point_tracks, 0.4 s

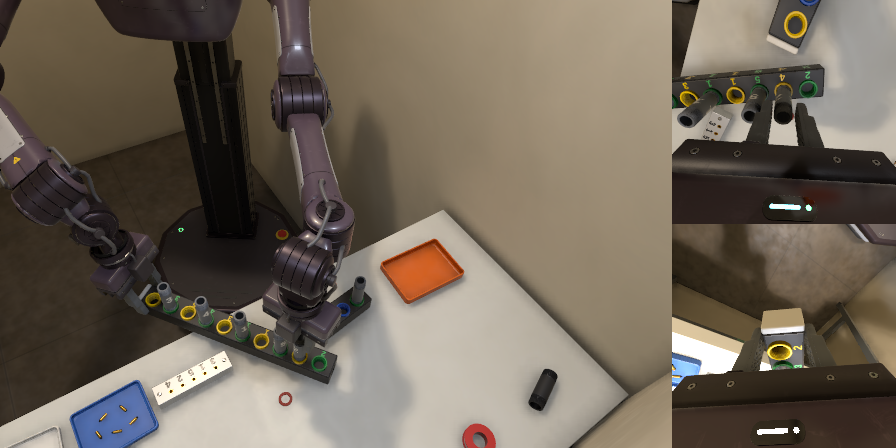R -352 137 883, 16 69 70, 34 -71 62, 45. L -59 190 769, -8 64 77, 86 43 -27, 26. Camera 820, 7 -64 -77
0: (117.9, 254.7, 0.798)
1: (138.7, 309.6, 0.863)
2: (158.9, 282.0, 0.903)
10: (300.8, 301.2, 0.677)
11: (311.2, 345.3, 0.762)
12: (287.8, 331.4, 0.775)

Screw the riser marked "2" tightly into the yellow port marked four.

0: (117.9, 254.7, 0.798)
1: (140.2, 307.4, 0.866)
2: (157.3, 284.1, 0.900)
10: (300.4, 300.3, 0.678)
11: (312.2, 333.5, 0.776)
12: (285.6, 342.0, 0.763)
